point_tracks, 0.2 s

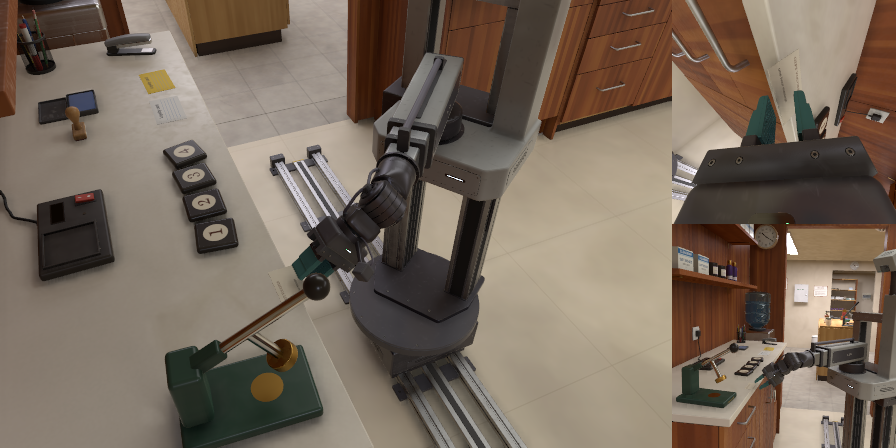R -52 87 973, -73 66 19, -56 -42 -71, 26. Base. Camera 1647, 0 -74 -67
0: (355.0, 227.3, 0.951)
1: (313.6, 275.6, 0.989)
2: (298.4, 266.5, 0.957)
base: (0.000, 0.000, 0.000)

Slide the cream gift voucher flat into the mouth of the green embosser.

0: (346.6, 230.7, 0.948)
1: (309.2, 280.1, 0.992)
2: (292.5, 272.5, 0.960)
